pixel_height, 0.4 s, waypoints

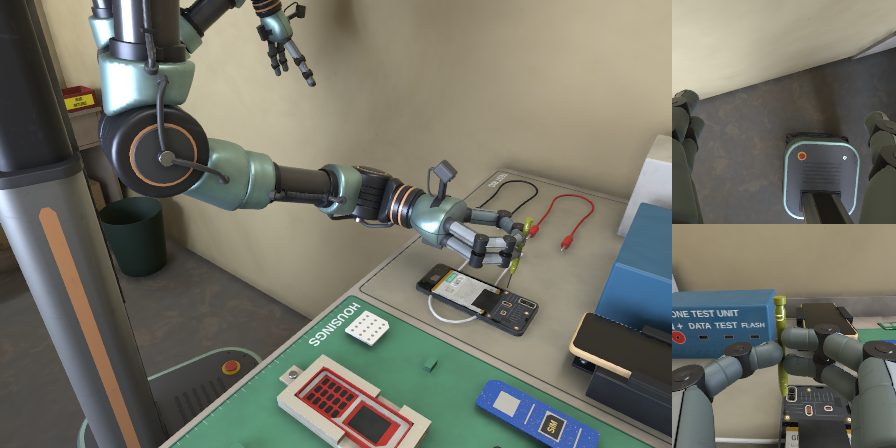R 238 312 472, 81 2 -58, -58 -1 -81, 0, tips 0 -10 130, 12 6 131, -12 6 131. L -97 238 1099, 31 93 20, 54 0 -84, 126, tips 0 75 145, 12 -74 147, -12 -74 147. Base. Camera 398, 0 51 86, 100 0 0

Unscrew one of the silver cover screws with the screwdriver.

R522246086500510500500t500516491i500482485m500480482 L294073161500500500500 B500500501
